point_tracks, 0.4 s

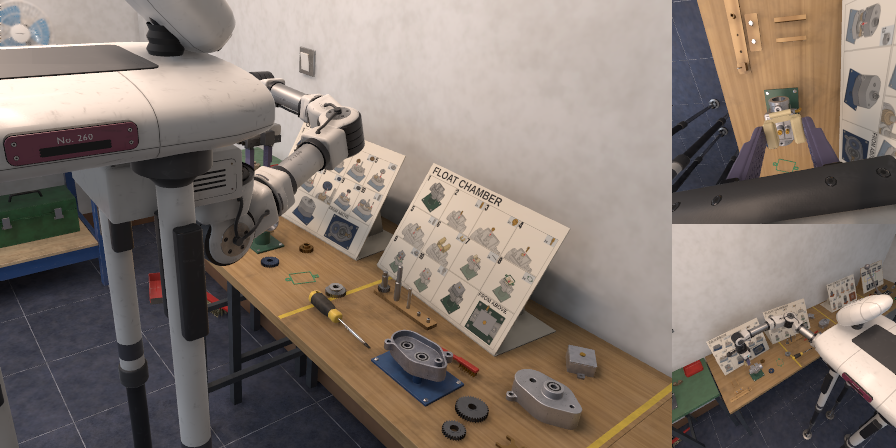R -206 -144 1573, -7 92 38, 70 -23 67, 44. Base. Camera 753, 6 -90 -43
0: (258.4, 124.3, 1.527)
1: (248.0, 170.8, 1.551)
2: (267.1, 166.7, 1.594)
base: (0.000, 0.000, 0.000)

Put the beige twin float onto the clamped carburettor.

0: (262.7, 126.2, 1.512)
1: (256.5, 174.1, 1.528)
2: (263.0, 168.0, 1.584)
